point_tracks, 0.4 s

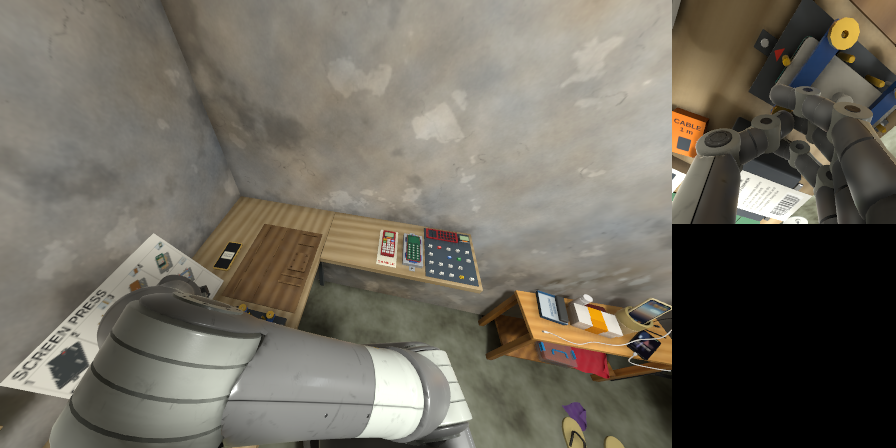R -349 347 699, 3 66 75, 95 -25 18, 0, tips 0 -2 172, 30 -5 172, 0 14 180, -30 -5 173. Base. Camera 831, 0 -67 -74
0: (205.5, 321.3, 0.609)
1: (219.9, 335.1, 0.698)
2: (226.6, 333.0, 0.701)
3: (0.000, -0.002, 0.172)
4: (0.030, -0.005, 0.172)
5: (0.000, 0.014, 0.180)
6: (-0.030, -0.005, 0.173)
base: (0.000, 0.000, 0.000)

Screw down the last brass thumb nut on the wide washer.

0: (205.3, 321.7, 0.608)
1: (217.5, 336.3, 0.695)
2: (228.8, 332.6, 0.701)
3: (0.000, -0.020, 0.176)
4: (0.030, 0.017, 0.178)
5: (0.000, 0.017, 0.179)
6: (-0.030, 0.017, 0.178)
